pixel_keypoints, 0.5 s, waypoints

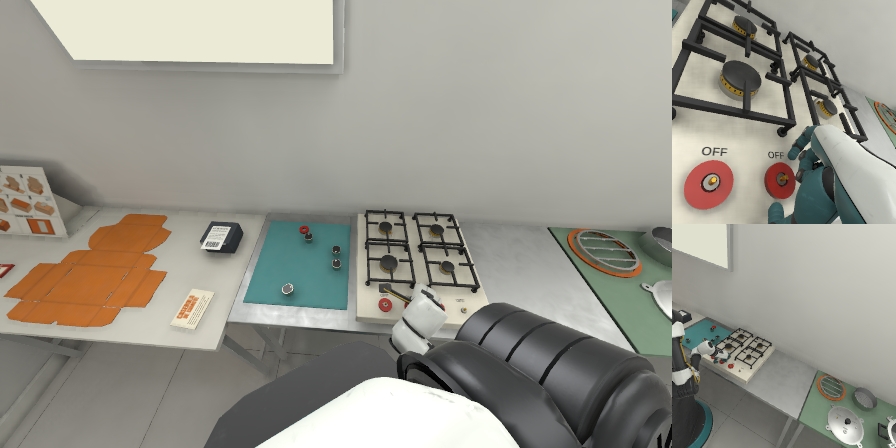R 235 257 696, -3 67 74, 56 -60 56, 35, tips 14 12 111, 15 82 112, 6 43 70, -10 40 60, -22 39 55. Base. Head -26 49. Camera 760, 0 -66 -75

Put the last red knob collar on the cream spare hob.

R580555497567595501572579493t501501500i500500500m500500505r500500504l500501504 B500500500
